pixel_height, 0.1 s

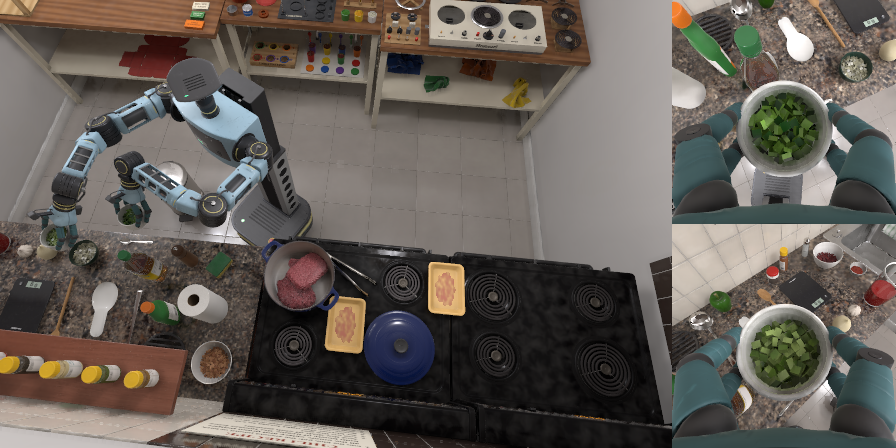R -938 1137 406, -51 71 -49, -69 0 72, 78, tips 19 -47 131, 19 48 131, -19 46 131, -19 -45 131. L -741 1199 504, -29 82 -49, -86 0 51, 76, tips 19 47 131, 19 -45 131, -19 -45 131, -19 45 131. Base. Camera 1490, -1 93 37, 100 1 0

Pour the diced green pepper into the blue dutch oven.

R057235353500500500485t500531495i500454491m500454489r500545489 L132215291500500500485t499471496i500544490m500545489r500455489 B500500500
